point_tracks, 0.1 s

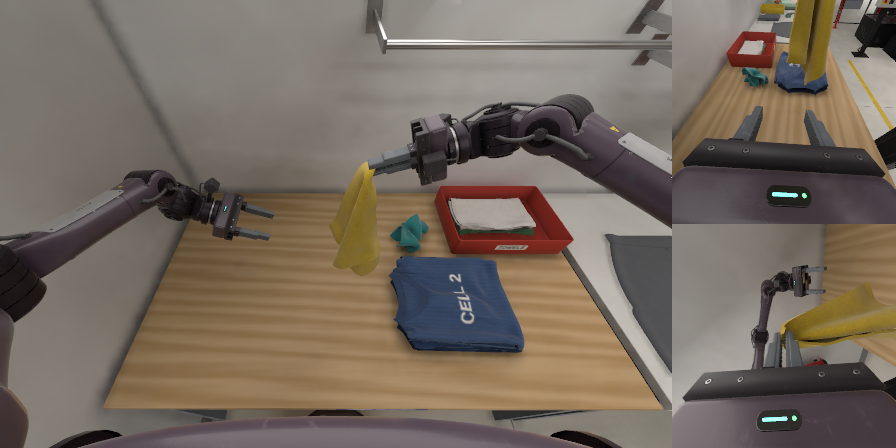R 72 -105 484, -95 22 21, 31 60 74, 6. L -180 3 691, 91 25 34, 0 80 -59, 60. Base. Head 0 50. Camera 830, 0 -64 -77
0: (442.6, 146.8, 0.459)
1: (373.1, 160.1, 0.475)
2: (375.9, 170.7, 0.494)
10: (217.5, 212.0, 0.650)
11: (263.7, 237.0, 0.667)
12: (268.4, 212.1, 0.715)
base: (0.000, 0.000, 0.000)
head: (0.001, 0.875)

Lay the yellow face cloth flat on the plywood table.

0: (442.6, 146.6, 0.458)
1: (373.2, 160.8, 0.472)
2: (376.1, 171.9, 0.492)
10: (220.6, 210.3, 0.649)
11: (265.9, 236.8, 0.662)
12: (271.7, 212.0, 0.711)
head: (0.001, 0.877)
